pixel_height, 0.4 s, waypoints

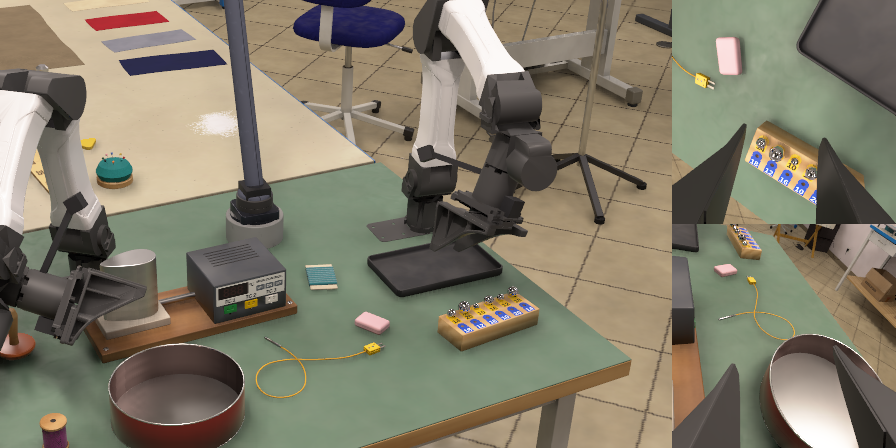R -244 816 1304, 95 31 -2, 15 -50 -86, 75. L 199 842 1501, -30 93 -20, 69 36 63, 58. Camera 956, 2 48 88, 100 -3 0

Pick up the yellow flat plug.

L437255106491547489495
